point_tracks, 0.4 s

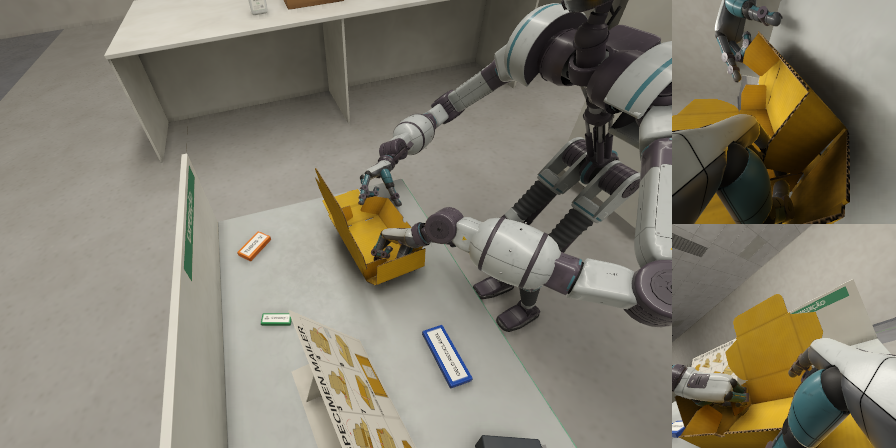R 149 -77 1226, 14 93 -33, -92 -1 -40, 85, tips 22 -13 152, 21 130 152, 8 55 93. L 128 131 1078, -49 83 27, 50 52 -69, 0, tips 23 -44 133, 28 -64 134, 9 -56 76. Base. Camera 904, -8 -70 -71
0: (372.8, 169.0, 1.266)
1: (392.1, 200.9, 1.247)
2: (365.1, 199.8, 1.205)
3: (0.022, -0.013, 0.152)
4: (0.021, 0.130, 0.152)
5: (0.008, 0.055, 0.093)
10: (399.4, 233.9, 1.046)
11: (379.8, 269.1, 1.071)
12: (375.9, 265.1, 1.085)
13: (0.023, -0.044, 0.133)
14: (0.028, -0.064, 0.134)
15: (0.009, -0.056, 0.076)
base: (0.000, 0.000, 0.000)

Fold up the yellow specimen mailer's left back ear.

0: (372.2, 169.6, 1.266)
1: (391.6, 201.5, 1.248)
2: (364.4, 200.5, 1.206)
3: (0.022, -0.014, 0.152)
4: (0.021, 0.129, 0.153)
10: (399.1, 239.8, 1.062)
11: (379.7, 274.4, 1.085)
12: (375.8, 270.4, 1.099)
13: (0.027, -0.063, 0.124)
14: (0.031, -0.049, 0.125)
15: (0.009, -0.056, 0.079)
